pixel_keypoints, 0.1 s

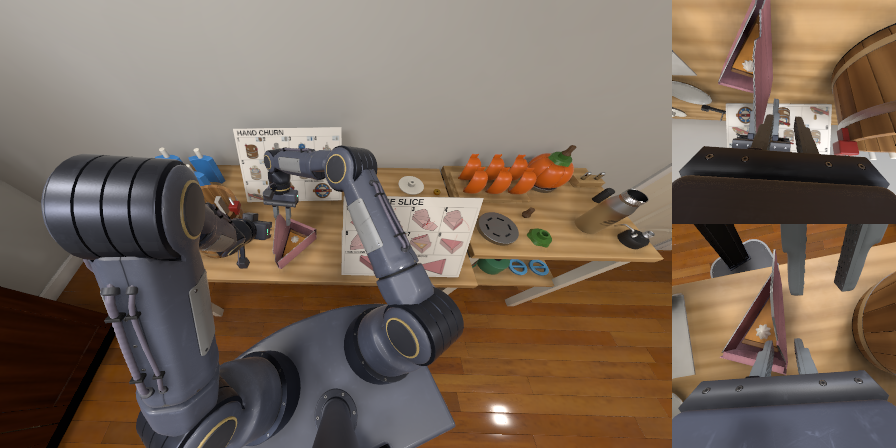R -194 -10 821, -5 85 52, -99 -10 6, 29. L -238 2 734, 8 -13 99, -99 -10 7, 29. Base. Camera 781, 0 -56 -83

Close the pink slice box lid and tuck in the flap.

R444449501449494502444494499 L410509501420498500434500501 B500500500
